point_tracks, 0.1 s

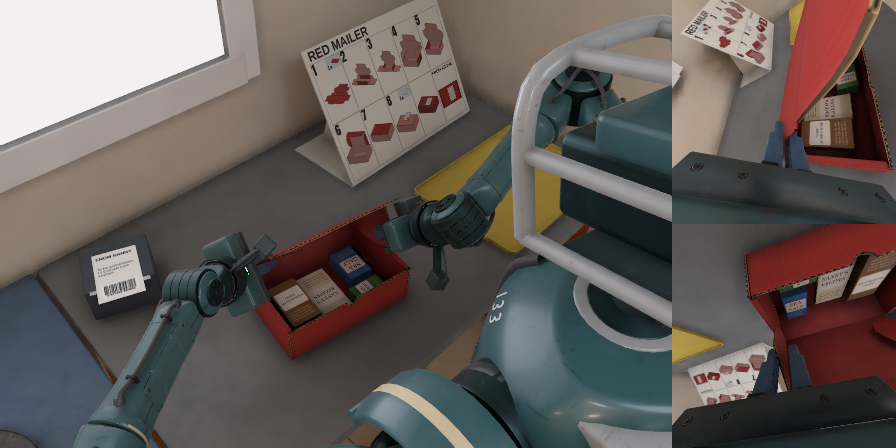R 86 11 998, -40 7 91, -85 34 -40, 15. L -112 59 951, 34 -14 93, 40 91 0, 5. Base. Camera 836, -1 -72 -69
0: (424.1, 224.4, 0.889)
1: (394.1, 225.8, 1.005)
2: (377.1, 233.1, 0.991)
10: (227.2, 276.9, 0.839)
11: (268.3, 267.0, 0.951)
12: (261.9, 252.5, 0.951)
base: (0.000, 0.000, 0.000)

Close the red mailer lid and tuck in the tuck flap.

0: (432.7, 219.9, 0.870)
1: (401.3, 222.2, 0.987)
2: (384.0, 231.1, 0.972)
10: (227.4, 276.8, 0.840)
11: (268.0, 265.5, 0.951)
12: (262.9, 254.1, 0.951)
